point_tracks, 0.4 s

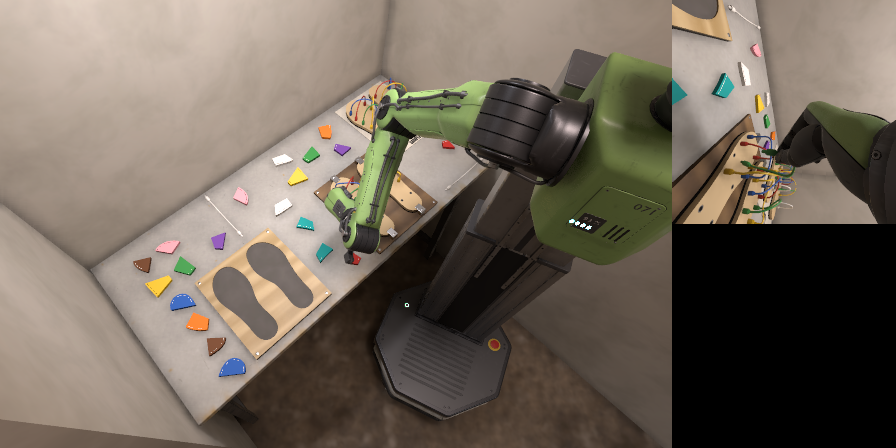R 33 -66 1149, 35 -26 90, -82 -55 15, 0, tips 14 41 125, 16 53 126, 6 44 68, -10 41 60. Base. Camera 1105, 1 -49 -87
0: (331.5, 209.1, 1.041)
1: (349.9, 200.9, 1.148)
2: (343.9, 196.9, 1.151)
3: (0.014, 0.041, 0.125)
4: (0.016, 0.053, 0.126)
5: (0.006, 0.044, 0.068)
6: (-0.010, 0.041, 0.060)
base: (0.000, 0.000, 0.000)

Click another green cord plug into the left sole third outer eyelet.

0: (332.4, 203.8, 1.002)
1: (346.6, 196.6, 1.114)
2: (340.0, 193.2, 1.116)
3: (0.016, 0.048, 0.123)
4: (0.017, 0.045, 0.124)
5: (0.006, 0.044, 0.067)
